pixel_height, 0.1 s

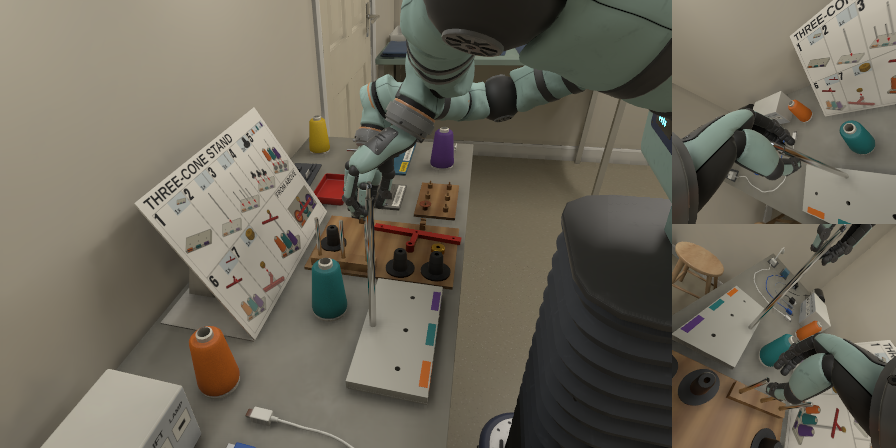R 27 442 703, -1 100 -1, -52 -1 -86, 20, tips 12 23 104, 20 55 105, 6 56 105. L 27 329 536, 0 100 1, 90 0 43, 17, tips 13 -25 104, 21 -54 106, 5 -54 105. Base. Camera 587, -4 55 83, 100 7 0

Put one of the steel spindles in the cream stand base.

R365209146500500500501t500500500i500500500m500500500 L369205258499499500499t500500500i500500500m500500500 B500500500
